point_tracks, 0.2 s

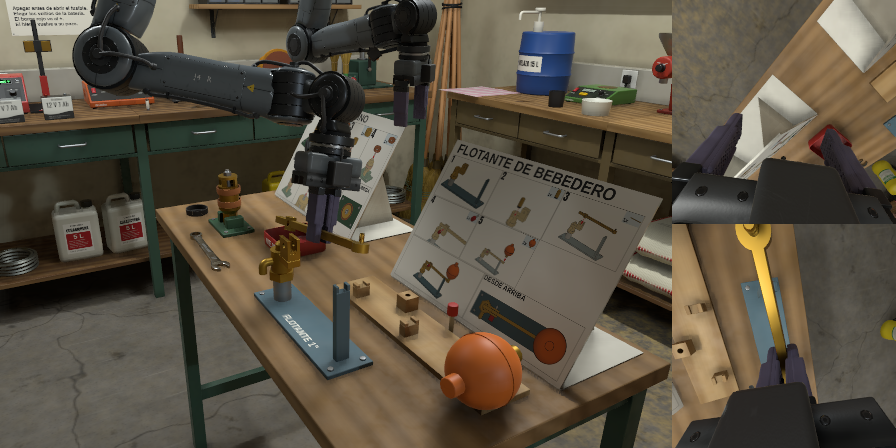R -26 16 870, -13 99 10, -85 -6 -52, 10. L 164 -236 1246, 0 93 36, -51 31 -80, 94. Base. Camera 510, 0 -93 -36
0: (328.4, 155.7, 0.857)
1: (326.6, 233.9, 0.878)
2: (310.0, 233.0, 0.862)
10: (412.3, 59.5, 1.203)
11: (398.8, 120.1, 1.200)
12: (419.5, 112.0, 1.292)
base: (0.000, 0.000, 0.000)

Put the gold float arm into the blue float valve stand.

0: (329.1, 157.9, 0.858)
1: (324.1, 235.8, 0.875)
2: (312.7, 235.1, 0.865)
10: (412.4, 59.5, 1.202)
11: (398.9, 120.1, 1.200)
12: (419.6, 112.0, 1.291)
